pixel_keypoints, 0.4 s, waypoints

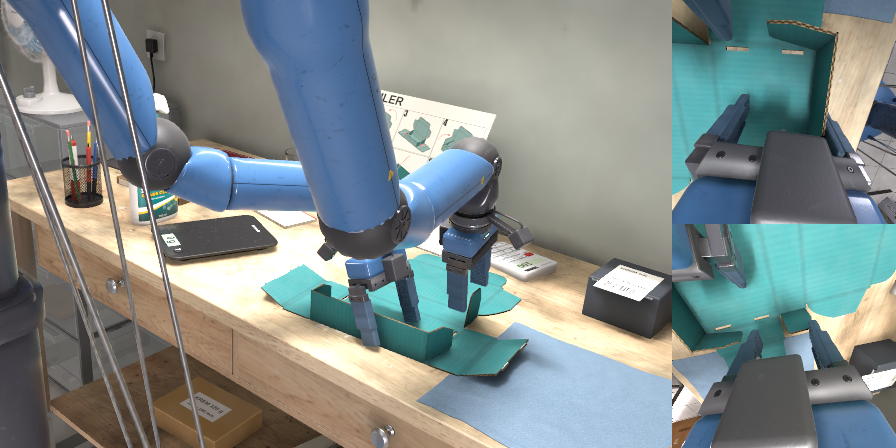R 210 104 1180, 6 86 51, 56 -46 69, 68. L 87 161 1177, 23 96 15, -67 27 -69, 94. Base. Camera 597, 5 -93 -37

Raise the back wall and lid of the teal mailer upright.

R633537528619650528642607526 L538550505532676504573641502 B500500500
